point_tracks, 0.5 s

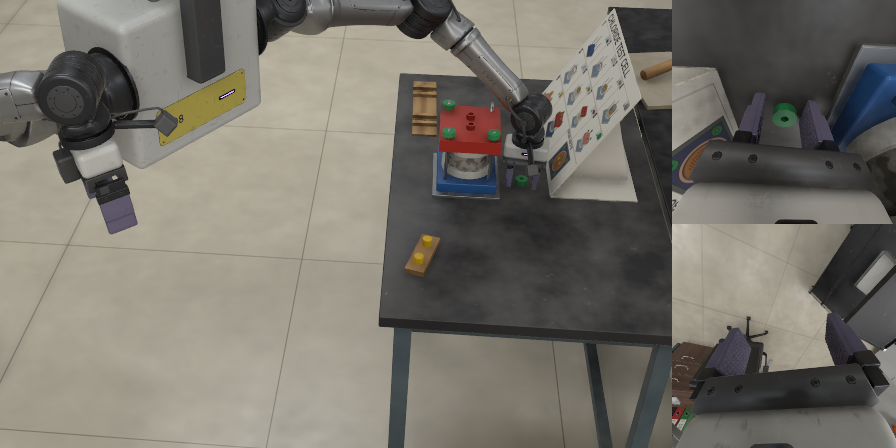R -302 -28 1308, 14 81 57, 45 46 -77, 94. L 420 -100 2212, 0 79 61, -97 -14 18, 44. Base. Camera 2088, 0 -79 -61
0: (83.3, 124.2, 1.239)
1: (97.9, 183.7, 1.352)
2: (121.1, 221.7, 1.264)
10: (527.4, 133.9, 2.139)
11: (506.6, 176.9, 2.218)
12: (535.4, 180.7, 2.206)
base: (0.000, 0.000, 0.000)

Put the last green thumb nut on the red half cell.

10: (527.3, 133.6, 2.139)
11: (512.7, 177.5, 2.215)
12: (529.0, 179.6, 2.209)
